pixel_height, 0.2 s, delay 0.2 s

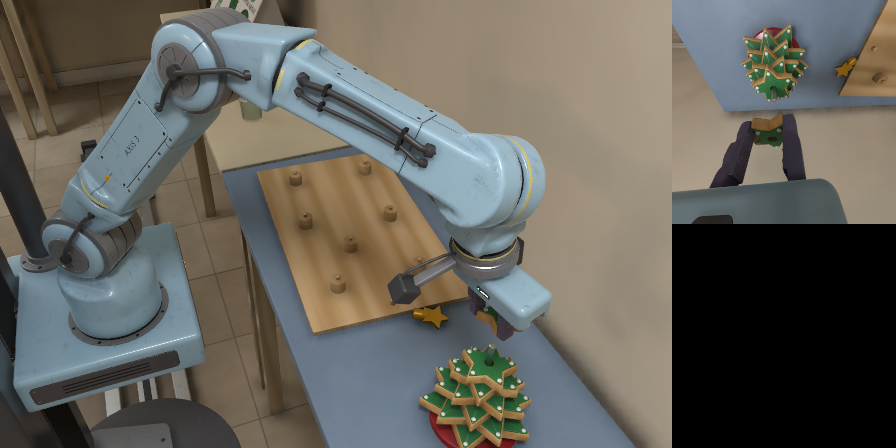R 166 502 460, 15 98 10, -53 -1 85, 33. Camera 719, 0 64 77, 100 0 0

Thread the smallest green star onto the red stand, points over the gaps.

R477318196501497501496
